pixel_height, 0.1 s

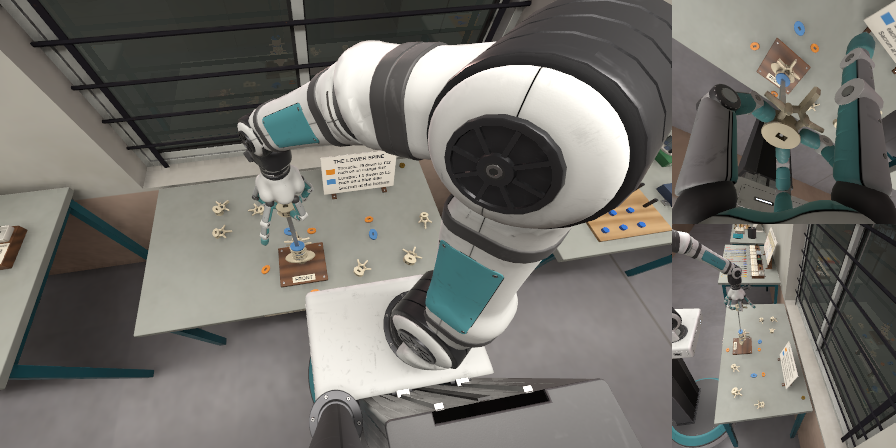R -121 591 366, 0 100 0, 99 0 -14, 38, tips 0 -29 133, 99 -32 141, 16 20 132, -16 20 133, -95 -31 142. Base. Camera 981, 0 88 48, 100 0 0

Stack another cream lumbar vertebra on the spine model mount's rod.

R287211373500500498485t500504498i504499497m497498498r502498499l500500500
